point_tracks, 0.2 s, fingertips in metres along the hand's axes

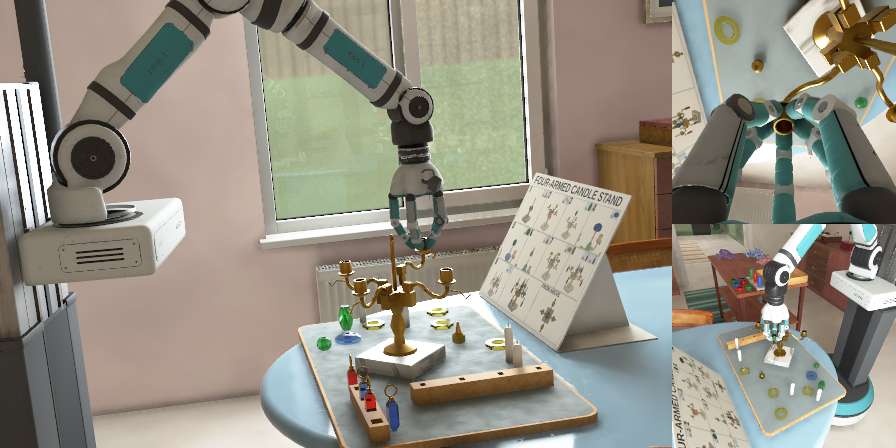R 163 30 1593, 10 98 17, -76 -3 65, 16, tips 0 -16 147, 16 -5 146, 9 13 147, -9 13 147, -15 -5 147. Base. Camera 543, -9 -98 -17
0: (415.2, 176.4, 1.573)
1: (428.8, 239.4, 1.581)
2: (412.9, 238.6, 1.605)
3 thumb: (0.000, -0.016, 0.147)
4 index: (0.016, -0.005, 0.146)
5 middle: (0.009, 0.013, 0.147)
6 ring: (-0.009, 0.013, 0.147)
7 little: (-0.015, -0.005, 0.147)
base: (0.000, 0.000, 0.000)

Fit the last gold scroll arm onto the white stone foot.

0: (415.8, 177.4, 1.572)
1: (426.1, 240.2, 1.585)
2: (416.6, 239.7, 1.599)
3 thumb: (0.000, -0.005, 0.141)
4 index: (0.002, 0.000, 0.138)
5 middle: (-0.002, -0.001, 0.138)
6 ring: (0.000, 0.000, 0.138)
7 little: (0.001, 0.001, 0.138)
